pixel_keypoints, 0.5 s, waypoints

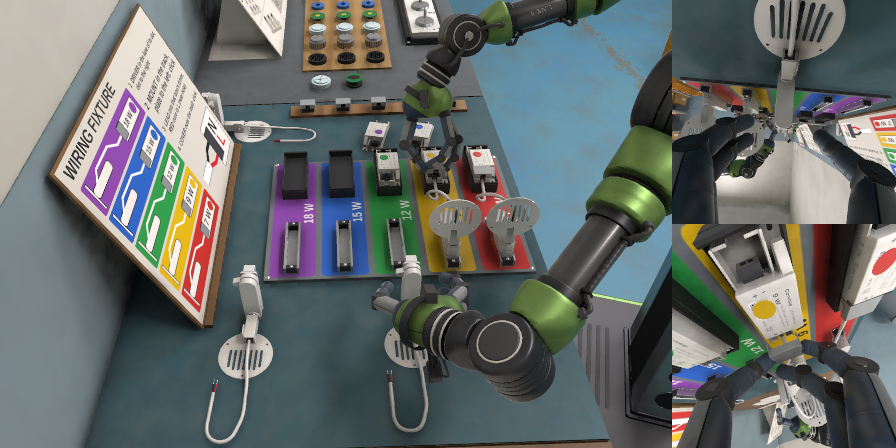R 178 -110 1112, 10 99 9, 96 -7 -28, 11, tips 0 -17 145, 12 25 146, -12 -2 138. L 115 91 860, -1 -24 97, -100 4 0, 64, tips 0 41 146, 12 -40 146, -12 -40 147. Base. Camera 764, -3 -73 -69

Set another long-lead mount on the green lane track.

R589312500589410499600409502t500523490i500465484m500500500 L592645502552598503607595502t500500500i500499500m500499500
